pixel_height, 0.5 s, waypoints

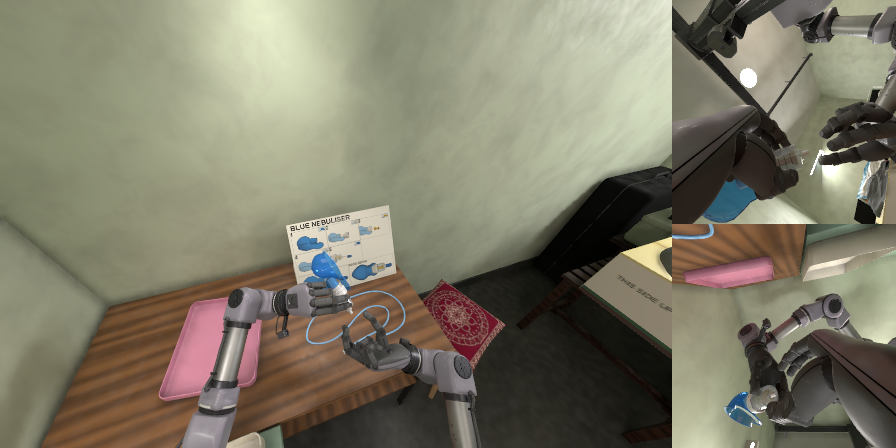R 53 543 268, -53 -64 57, -83 22 -52, 46, tips 15 17 125, 23 77 125, 5 77 125, -11 40 66, -27 38 59. L 17 499 302, 96 11 25, -23 80 55, 28, tips 15 -27 123, 23 -70 125, 5 -69 124, -12 -43 56, -28 -40 51. Base. Head 6 40. Camera 793, 0 64 77, 100 0 0

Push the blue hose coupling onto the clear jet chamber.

R359324222550519470479t501516498i500489499m500490499r500500499l500500500 L351277310503473506485t506460481i498522493m500518492r500500500l500500500 B500500500 E499500
